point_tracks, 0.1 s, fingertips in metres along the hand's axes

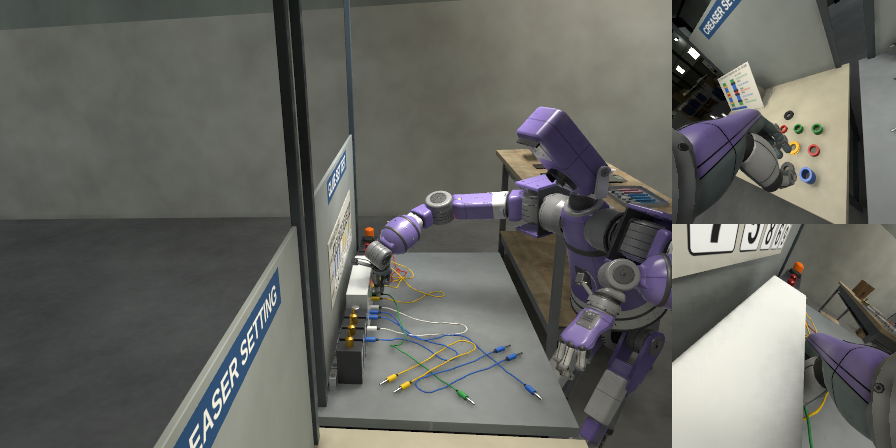R 154 249 1870, 1 94 33, 25 -32 91, 7, tips 14 37 124, 24 60 126, 6 59 125, -10 43 56. L 510 312 1111, 5 95 32, 84 -21 51, 25, tips 15 -27 124, 24 -67 125, 6 -67 125, -10 -40 66. Base. Camera 899, -5 -95 -32
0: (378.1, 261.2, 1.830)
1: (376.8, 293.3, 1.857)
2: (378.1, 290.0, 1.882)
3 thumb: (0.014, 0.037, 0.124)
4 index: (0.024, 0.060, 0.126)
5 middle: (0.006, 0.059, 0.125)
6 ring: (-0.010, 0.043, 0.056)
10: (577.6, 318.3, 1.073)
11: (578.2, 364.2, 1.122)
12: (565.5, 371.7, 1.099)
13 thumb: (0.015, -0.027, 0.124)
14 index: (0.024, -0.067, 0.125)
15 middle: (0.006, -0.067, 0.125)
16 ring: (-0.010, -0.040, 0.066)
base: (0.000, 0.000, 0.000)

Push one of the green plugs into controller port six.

0: (375.7, 261.1, 1.829)
1: (374.3, 292.8, 1.860)
2: (375.3, 290.4, 1.878)
3 thumb: (0.019, 0.066, 0.111)
4 index: (0.021, 0.044, 0.119)
5 middle: (0.005, 0.045, 0.118)
10: (577.2, 318.5, 1.073)
11: (577.9, 364.4, 1.122)
12: (565.1, 371.9, 1.099)
13 thumb: (0.014, -0.027, 0.124)
16 ring: (-0.010, -0.040, 0.065)
